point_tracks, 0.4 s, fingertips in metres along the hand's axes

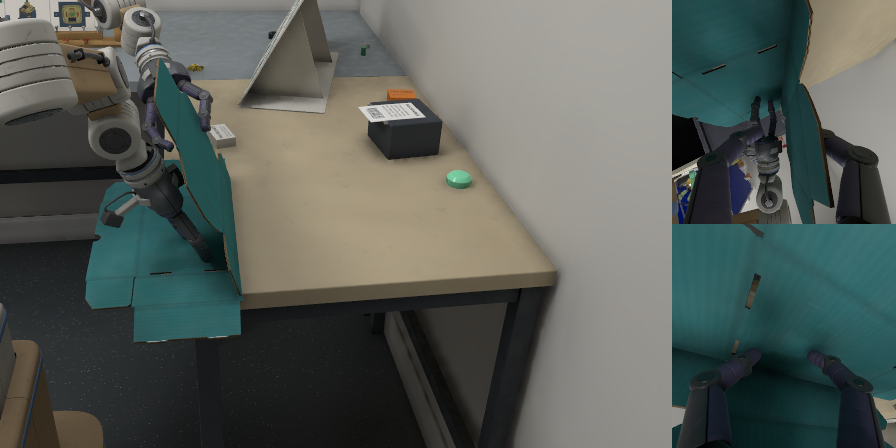R -217 28 1124, 31 66 68, -56 -45 69, 54, tips 0 -35 146, 0 35 147. L -248 -149 1215, 42 81 -40, 89 -46 0, 50, tips 0 34 146, 0 -33 147. Base. Camera 636, 5 -85 -52
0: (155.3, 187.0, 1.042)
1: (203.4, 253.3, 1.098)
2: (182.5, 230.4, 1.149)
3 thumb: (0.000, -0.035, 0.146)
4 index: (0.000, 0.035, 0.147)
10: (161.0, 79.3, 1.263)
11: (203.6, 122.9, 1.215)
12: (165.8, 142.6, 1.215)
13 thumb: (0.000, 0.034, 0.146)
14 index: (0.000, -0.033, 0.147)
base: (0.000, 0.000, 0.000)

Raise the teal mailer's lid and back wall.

0: (154.7, 195.1, 1.050)
1: (198.5, 258.4, 1.112)
2: (183.1, 241.6, 1.150)
3 thumb: (0.000, -0.026, 0.145)
4 index: (0.000, 0.036, 0.150)
10: (146.6, 88.7, 1.268)
11: (188.2, 129.3, 1.216)
12: (160.1, 149.2, 1.221)
13 thumb: (0.000, 0.032, 0.146)
